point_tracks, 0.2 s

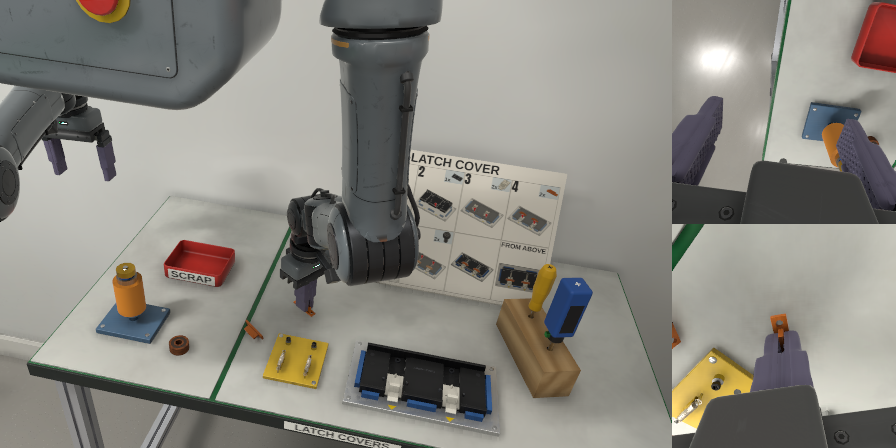R -63 156 1132, -8 82 56, 71 -35 61, 3. L -486 -105 1096, -2 83 55, 98 13 -15, 94. Base. Camera 1614, 8 -82 -56
0: (306.7, 253.3, 1.065)
1: (299.3, 303.5, 1.125)
2: (307.8, 298.6, 1.139)
10: (69.0, 110.3, 1.029)
11: (110.8, 172.0, 1.087)
12: (56.9, 165.4, 1.104)
base: (0.000, 0.000, 0.000)

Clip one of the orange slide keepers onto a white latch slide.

0: (319.6, 250.1, 1.031)
1: (312.3, 302.1, 1.091)
2: (318.9, 297.0, 1.105)
10: (69.0, 110.4, 1.029)
11: (110.9, 172.2, 1.087)
12: (57.1, 165.6, 1.104)
